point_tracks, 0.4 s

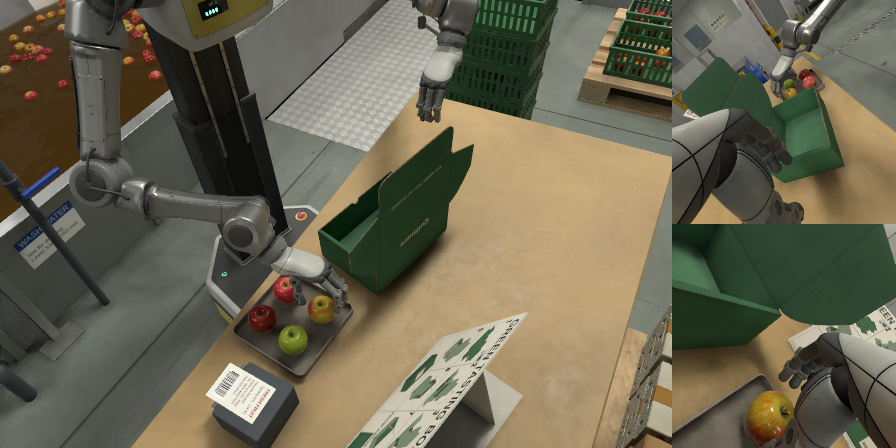R -32 162 1129, 21 81 55, 94 -2 -33, 70, tips 12 7 134, 24 93 136, 6 94 135, -11 94 131. L 229 -277 1260, 7 70 71, 45 -65 61, 43, tips 14 -21 134, 25 -81 136, 6 -80 135, -12 -81 131. Base. Camera 1812, -10 -66 -75
0: (307.0, 254.7, 1.063)
1: (301.0, 297.3, 1.144)
2: (339.7, 298.6, 1.114)
3: (0.012, 0.007, 0.134)
4: (0.024, 0.093, 0.136)
5: (0.006, 0.094, 0.135)
6: (-0.011, 0.094, 0.131)
10: (433.0, 62.4, 1.175)
11: (434.0, 101.5, 1.279)
12: (425.2, 115.2, 1.240)
13: (0.014, -0.021, 0.134)
14: (0.025, -0.081, 0.136)
15: (0.006, -0.080, 0.135)
16: (-0.012, -0.081, 0.131)
base: (0.000, 0.000, 0.000)

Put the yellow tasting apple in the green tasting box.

0: (310.3, 264.6, 1.078)
1: (307.5, 306.2, 1.156)
2: (338.9, 307.4, 1.131)
3: (0.012, 0.011, 0.134)
4: (0.024, 0.082, 0.135)
5: (0.006, 0.082, 0.135)
6: (-0.011, 0.080, 0.131)
10: (433.2, 62.5, 1.175)
11: (434.2, 101.6, 1.279)
12: (425.3, 115.3, 1.240)
13: (0.013, -0.021, 0.134)
